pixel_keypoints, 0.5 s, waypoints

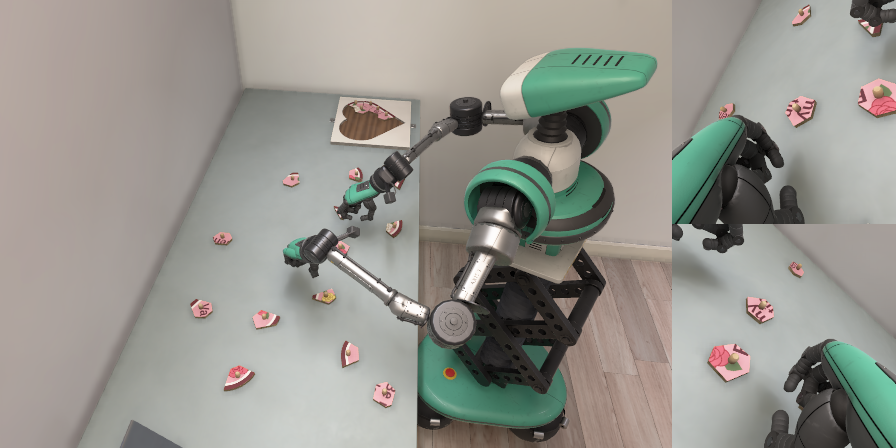R 59 -11 1517, -1 72 70, -100 -7 6, 10, tips 17 29 106, 18 65 108, 7 43 74, -10 40 66, -22 39 59. L -77 118 1387, -1 70 71, 53 60 -59, 10, tips 18 -29 107, 18 -65 108, 6 -43 74, -10 -40 66, -22 -39 59. Base. Camera 1942, 0 -71 -70

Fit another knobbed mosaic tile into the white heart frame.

R508420553513466550501466550t500500500i500500500m500500500r500500500l500501499 L484544480491590486477588476t500500500i500500500m500500500r500500500l500500500 B500500500
